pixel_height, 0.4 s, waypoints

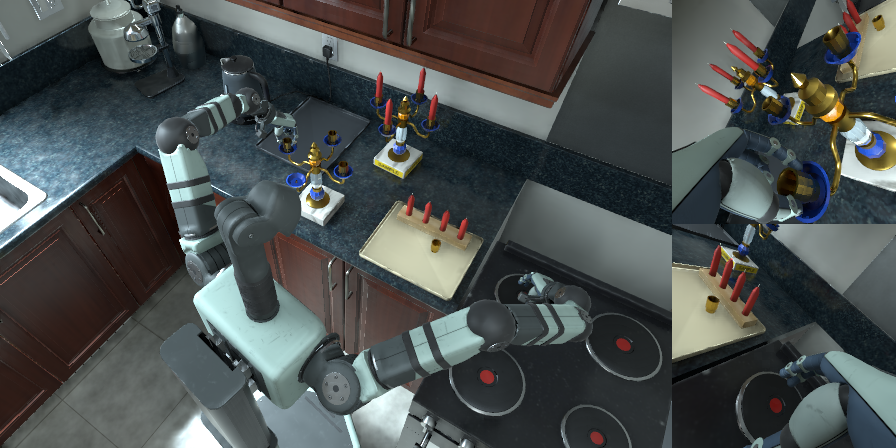R 464 1061 599, -25 97 7, 29 0 96, 74, tips 12 -4 104, 20 83 105, 5 83 105, -8 34 55. L -162 965 1085, -1 100 1, -90 -1 -44, 8, tips 1 -24 105, 24 -51 106, 5 -38 58, -8 -35 52. Base. Camera 1212, -1 78 62, 100 1 0

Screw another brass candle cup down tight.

R523295150500500500501t500499500i500499500m500500500r500500500 L287141246500501499502t494501500i505498500m500500499r500500500 B500500500
